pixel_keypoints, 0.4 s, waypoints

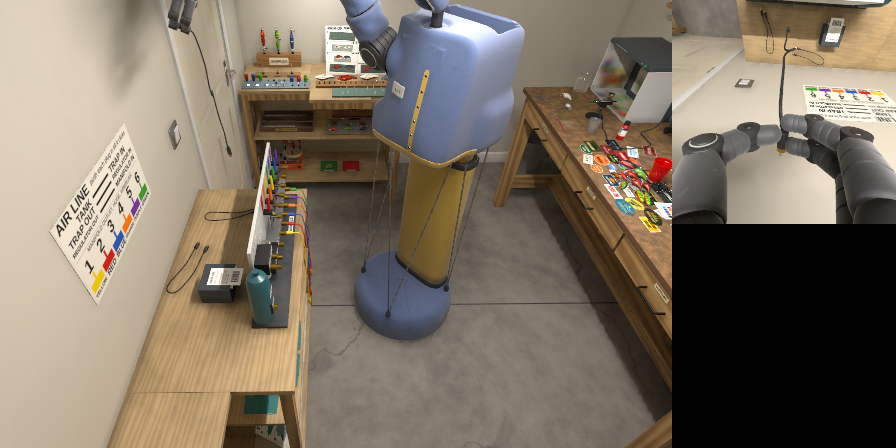R -425 -542 1174, -41 66 63, 1 69 -72, 1, tips 0 -15 159, 15 5 161, -15 12 161. Base. Camera 2076, 0 -73 -69

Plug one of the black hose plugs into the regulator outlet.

R356144500347205497346207502t500515491i500487492m500487493 B500500500
